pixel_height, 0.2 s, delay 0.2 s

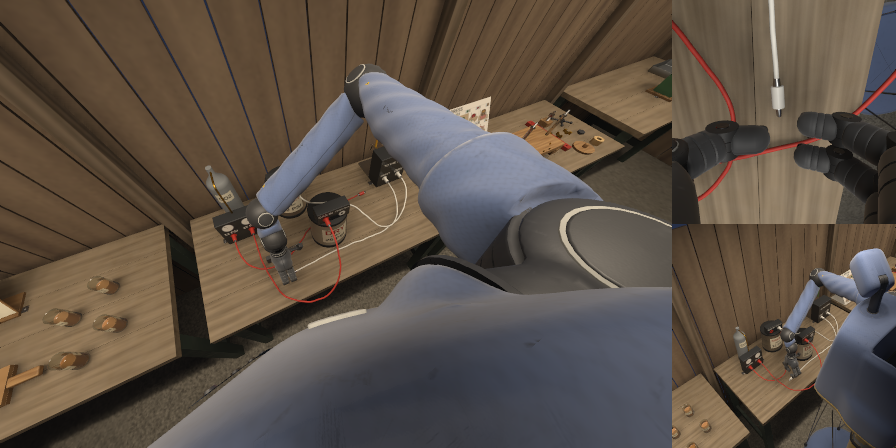R -203 877 322, -3 100 -2, 41 -1 -91, 20, tips 0 -23 156, 15 20 158, -15 20 158. Base. Head -26 58. Camera 971, 0 85 52, 100 0 0

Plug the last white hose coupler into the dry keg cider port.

R287267095500488500507t500498502i500504501m500504501 B500500500 E500500
